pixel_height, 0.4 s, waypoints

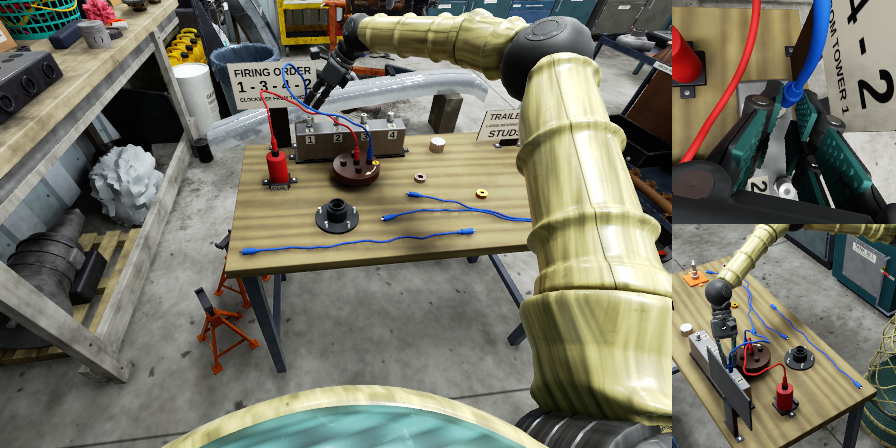R -67 425 932, -55 82 13, 24 0 97, 15. Base. Camera 619, 0 72 69, 100 0 0

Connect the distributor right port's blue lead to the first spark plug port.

R314109166500500500485 B500500500
